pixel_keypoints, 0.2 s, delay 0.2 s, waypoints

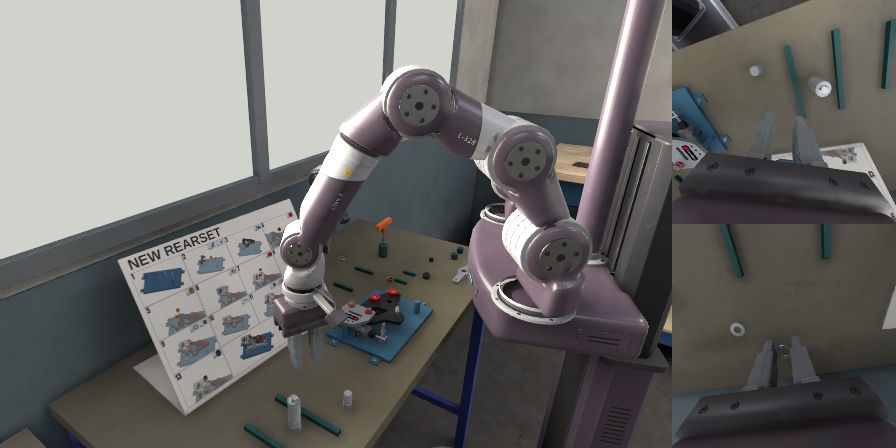R -43 79 1276, -2 92 40, -57 32 -76, 23. L -54 237 775, 0 92 39, -88 19 -44, 27. Base. Camera 623, 0 -92 -39

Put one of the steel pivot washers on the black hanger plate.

R508493414508551412503555425 L467611499457702499481690499 B500500500
